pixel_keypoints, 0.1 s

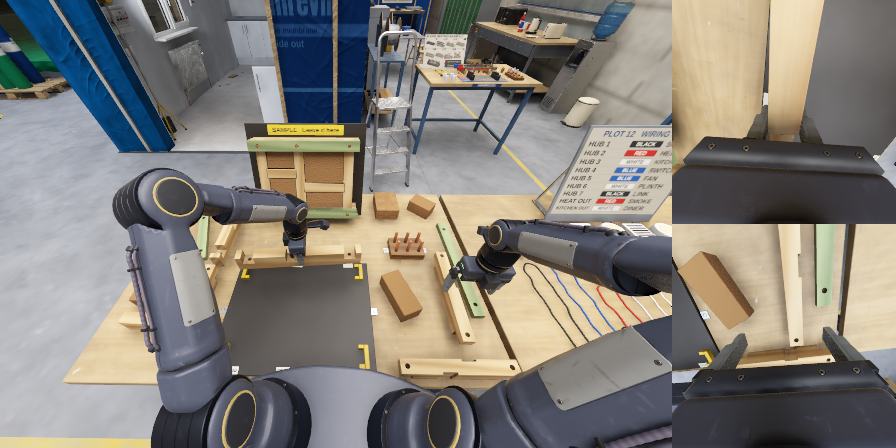R 366 178 636, 0 68 73, 100 5 -4, 110. L -119 110 793, 0 68 73, 6 73 -68, 38. Base. Head 4 47. Camera 780, 0 -68 -73

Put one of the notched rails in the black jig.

R651558500606592500654596500 L461521526464561528466545518 B500500500
